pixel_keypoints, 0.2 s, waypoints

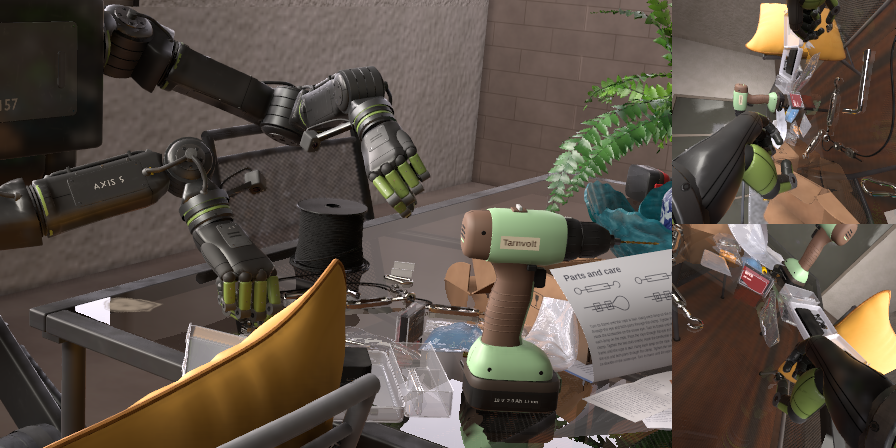R -112 133 1429, -2 98 20, 71 16 -69, 4, tips 18 33 106, 18 61 108, 7 43 74, -10 40 66, -22 39 59. L 109 -11 1588, 53 84 6, 16 -17 97, 13, tips 17 -27 106, 17 -67 107, 7 -43 74, -10 -40 66, -21 -40 59. Camera 481, 7 -97 -24

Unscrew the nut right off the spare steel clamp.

R413517500407651499417656501t500502500i500497500m500500499r500500500l500500500 L531380500576484502574491499t500501500i500499500m500500499r500499499l500500499
